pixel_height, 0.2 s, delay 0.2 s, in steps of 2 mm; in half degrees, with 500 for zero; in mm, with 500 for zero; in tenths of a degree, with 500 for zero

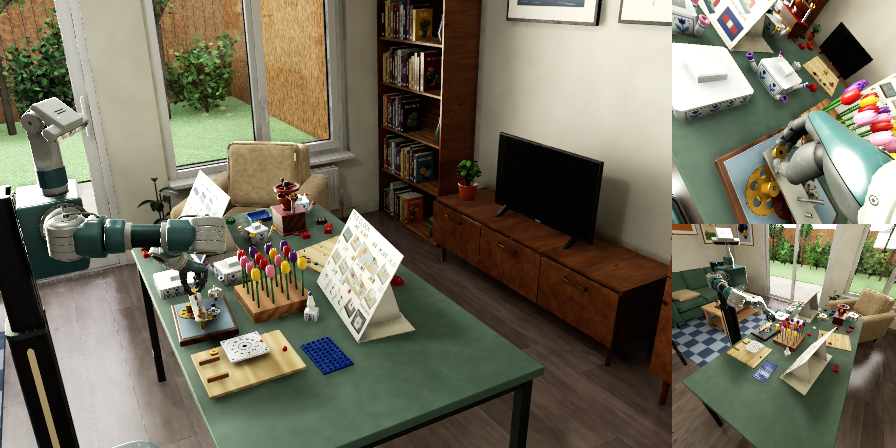R -509 942 1752, -2 100 0, 58 1 81, 15, tips 14 32 124, 23 63 125, 6 62 125, -10 40 62, -21 39 56. Base. Camera 1787, -1 38 92, 100 4 0

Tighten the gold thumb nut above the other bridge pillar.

R193289422499607500485t502513496i499494498m500495498r500500496l500500497 B500500500
